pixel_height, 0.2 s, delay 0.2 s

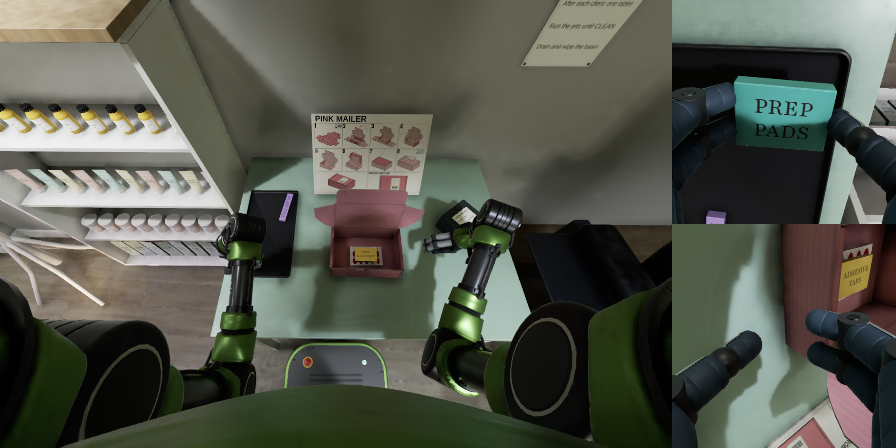R 301 754 342, -63 77 6, -77 -63 -3, 28, tips 0 -23 145, 12 22 146, -12 22 146. L -290 788 317, 0 100 0, -100 0 7, 54, tips 0 35 145, 12 -36 146, -12 -36 146. Base. Head 0 60. Camera 861, 0 87 50, 100 0 0

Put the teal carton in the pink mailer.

R431248107500500500499t500500500i500500500m500500500 L247260074500503500485t500483496i500516497m500516497 B500500500
